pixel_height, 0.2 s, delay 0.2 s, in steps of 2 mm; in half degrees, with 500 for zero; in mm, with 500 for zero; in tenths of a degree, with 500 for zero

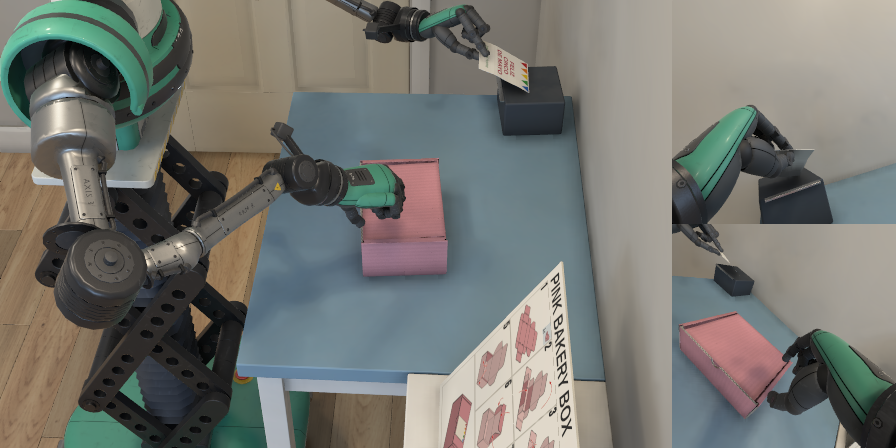R 14 1092 1224, 17 96 24, 91 -24 33, 32, tips 15 14 124, 15 79 125, 7 43 75, -10 40 66, -21 39 60. L 217 1085 1643, 64 41 -65, -53 85 0, 0, tips 15 -38 124, 17 -49 125, 7 -44 70, -9 -40 62, -21 -39 56. Base. Camera 2080, -3 67 74, 100 5 0

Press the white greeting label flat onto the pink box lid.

R378210494500500500499t500500500i500500500m500500500l500500499 L454048513500500500500t501489496i501510496m500500496r500500496l500499497 B500500500
